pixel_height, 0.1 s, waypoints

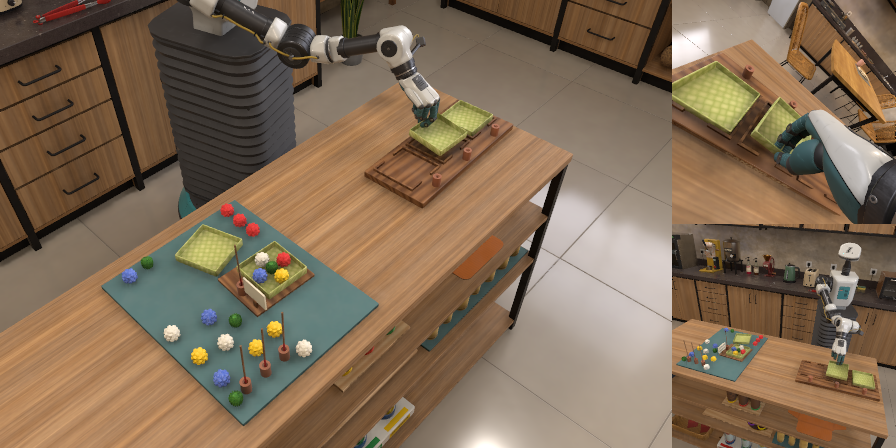R 234 1022 1419, 0 100 0, 76 0 -65, 0, tips 15 40 125, 24 55 125, 6 53 125, -10 43 56, -22 42 51. Base. Camera 1095, 0 71 71, 100 0 0

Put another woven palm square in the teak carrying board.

R422119073500499500501t500511496i498493498m499492496r500500500l500500500 B500501500
